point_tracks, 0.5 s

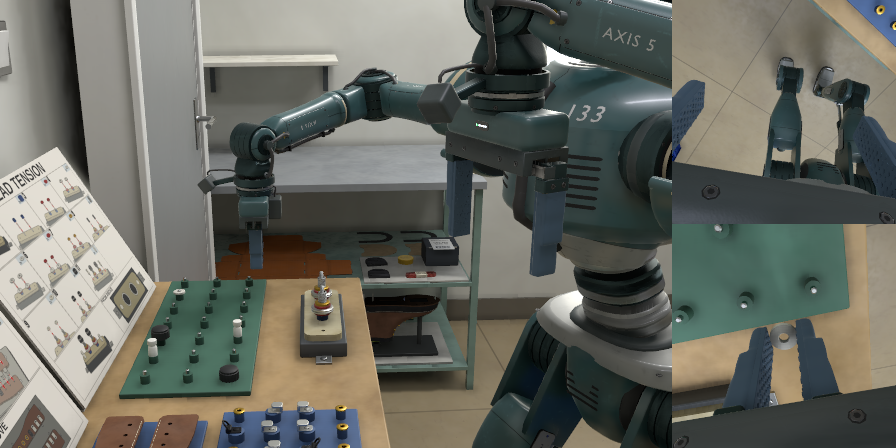R -139 62 1323, 0 96 30, -4 -29 95, 19. L 146 15 682, 1 95 30, -44 -26 86, 110. Base. Camera 518, -1 -96 -30
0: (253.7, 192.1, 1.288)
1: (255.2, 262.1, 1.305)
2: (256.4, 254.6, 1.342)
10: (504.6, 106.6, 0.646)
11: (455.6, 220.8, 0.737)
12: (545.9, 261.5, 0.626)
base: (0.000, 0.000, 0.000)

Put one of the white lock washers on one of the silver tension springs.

0: (298.0, 191.3, 1.161)
1: (299.3, 268.3, 1.180)
2: (299.3, 261.0, 1.212)
10: (504.6, 106.8, 0.646)
11: (455.6, 220.9, 0.737)
12: (545.9, 261.7, 0.626)
